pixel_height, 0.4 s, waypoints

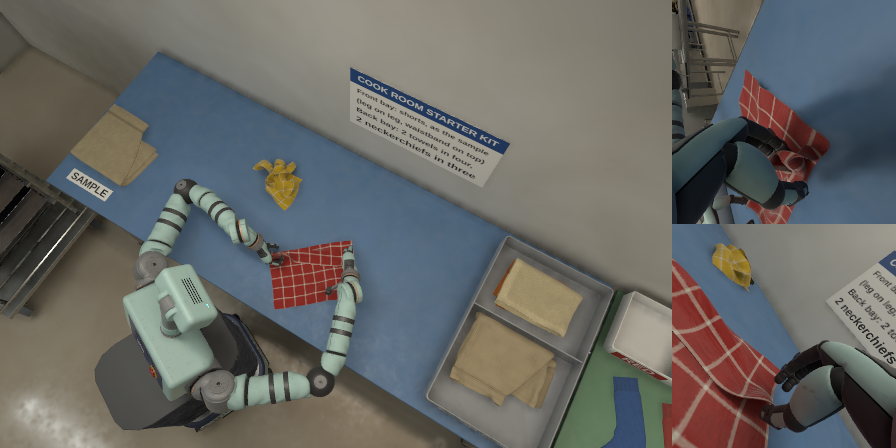R 9 1679 481, 8 92 37, -3 -37 93, 27, tips 13 20 105, 18 59 105, 4 59 105. L -247 1677 502, 51 77 39, -27 -28 92, 27, tips 13 -19 104, 18 -59 105, 4 -59 105. Base. Camera 1707, -2 94 34, 100 2 0

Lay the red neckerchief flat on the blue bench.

R350267035500500500499t500500500i500500500m500500500 L279269038t500500500i500500500m500500500 B500500500
